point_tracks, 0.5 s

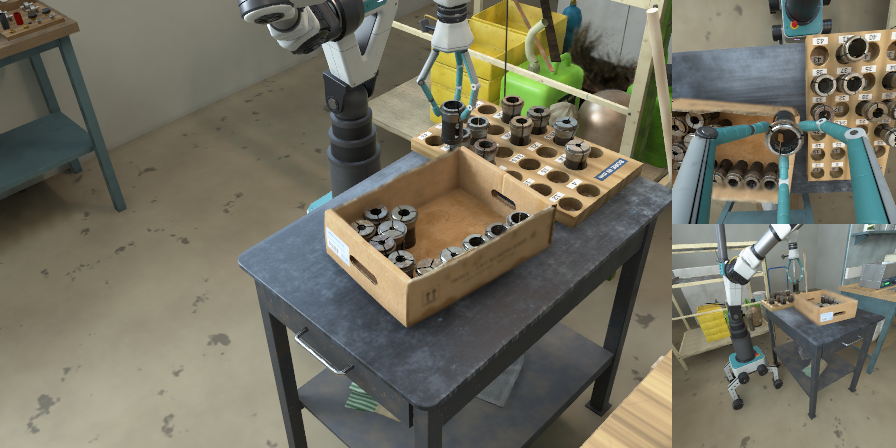R 253 -248 1517, 10 81 58, 99 -16 5, 49, tips 0 -30 198, 27 16 199, -28 16 199. Base. Camera 1771, -8 -78 -62
0: (451.4, 56.4, 1.447)
1: (436.0, 111.1, 1.515)
2: (467.2, 106.2, 1.519)
3: (0.000, -0.030, 0.198)
4: (0.027, 0.016, 0.199)
5: (-0.028, 0.016, 0.199)
base: (0.000, 0.000, 0.000)

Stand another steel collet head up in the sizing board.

0: (463.1, 28.4, 1.547)
1: (451.1, 80.1, 1.617)
2: (474.1, 76.5, 1.620)
3: (0.000, -0.012, 0.194)
4: (0.002, 0.002, 0.191)
5: (-0.001, 0.001, 0.191)
